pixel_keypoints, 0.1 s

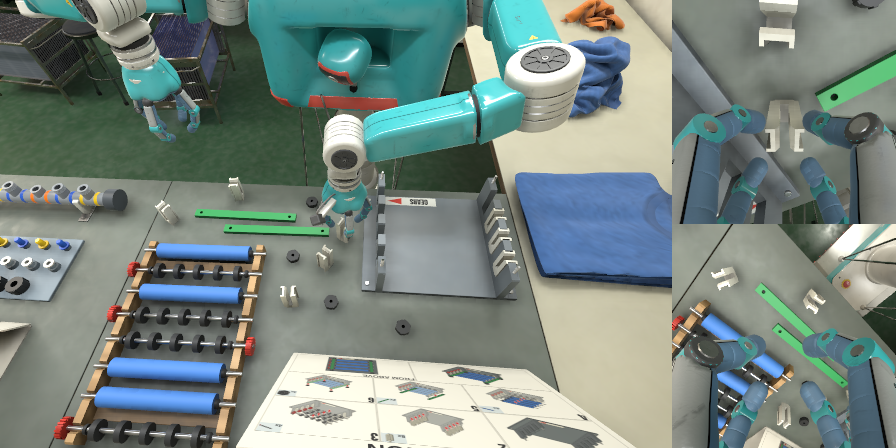R -295 -181 621, 3 56 83, 99 7 -8, 41, tips 0 -27 123, 27 0 123, 0 27 123, -27 0 123. L 18 -8 714, 2 56 83, -98 18 -9, 41, tips 0 28 124, 27 0 123, 0 -27 123, -27 0 123. Base. Camera 1417, -3 -56 -83

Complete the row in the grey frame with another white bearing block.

R308260500324351500357353500t500500500i500500500m500500500r500500500 L507443517493502514523493515t500501500i500500500m500500500r499500500 B500500500
